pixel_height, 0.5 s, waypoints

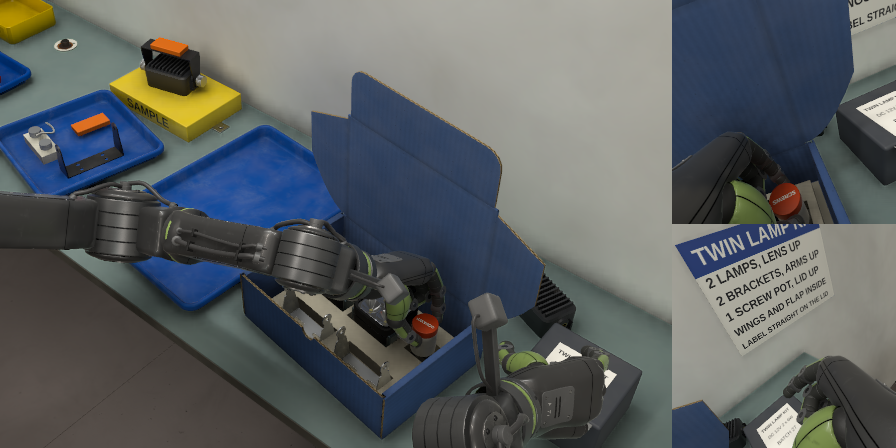R 225 715 578, 7 55 83, 100 -2 -7, 46, tips 15 5 125, 15 88 125, 6 43 74, -10 40 66, -21 39 59. L 117 839 719, 34 93 -12, -64 14 -75, 16, tips 15 -25 124, 15 -67 125, 6 -45 63, -10 -42 56, -22 -42 51. Base. Camera 913, 0 68 73, 100 -1 0

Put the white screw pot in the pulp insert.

R548351198500500500501t500500500i501500500m500500500r500500499l501500500 L425329066499500500484t501489497i501511498m500501501r500500500l501501501 B500500500
